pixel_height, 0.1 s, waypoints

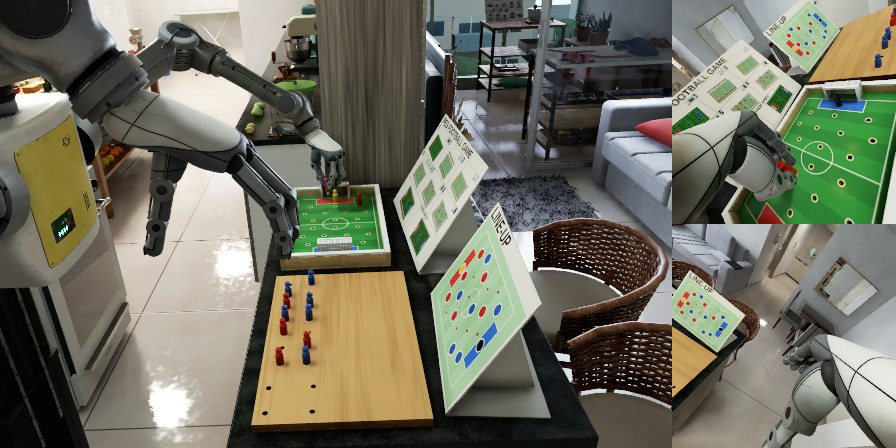R -121 247 471, 0 100 0, 100 0 0, 104, tips 9 -10 133, 25 112 135, 7 113 135, -11 113 131. L -51 613 1459, 0 100 -1, -84 0 55, 7, tips 16 -37 134, 26 -60 136, 6 -61 135, -11 -46 62. Base. Camera 730, -2 45 89, 100 5 0

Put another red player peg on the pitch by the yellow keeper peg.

R219235484 L332185088501492500493t499494498i499504499m500502499r500500500 B500499500
